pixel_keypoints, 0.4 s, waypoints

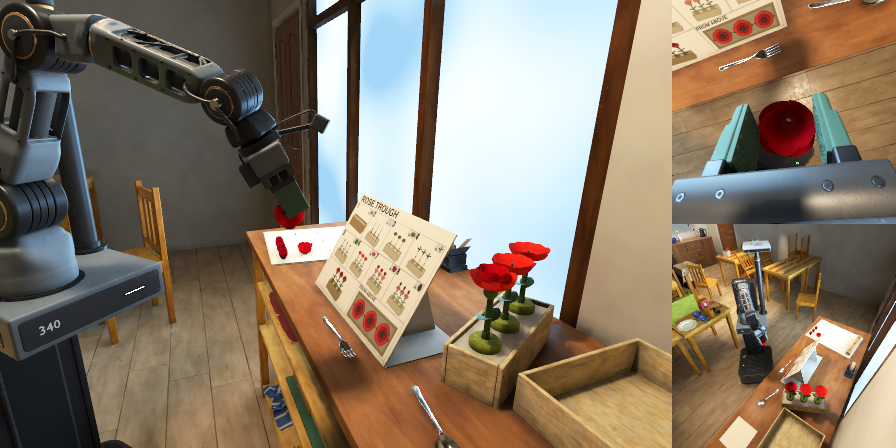R -71 -36 650, 45 82 35, 23 28 -93, 49. Base. Camera 500, 0 -96 -28

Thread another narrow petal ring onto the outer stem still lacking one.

R422371496455462491460475505 B581500501
